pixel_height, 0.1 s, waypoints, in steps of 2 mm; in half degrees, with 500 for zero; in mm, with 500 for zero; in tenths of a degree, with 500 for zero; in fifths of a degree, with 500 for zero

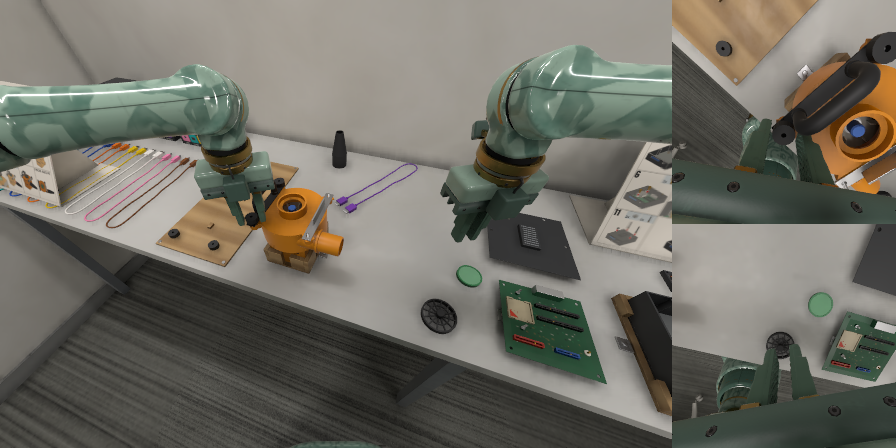R 210 311 262, 2 100 0, 99 -2 17, 14. L -162 345 332, 0 100 -1, 97 1 25, 29. Base. Head 0 48. Camera 1292, 0 74 67, 100 0 0

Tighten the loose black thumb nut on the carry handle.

R464232490500499500500 L250215473500482500500 B500500501 E497499
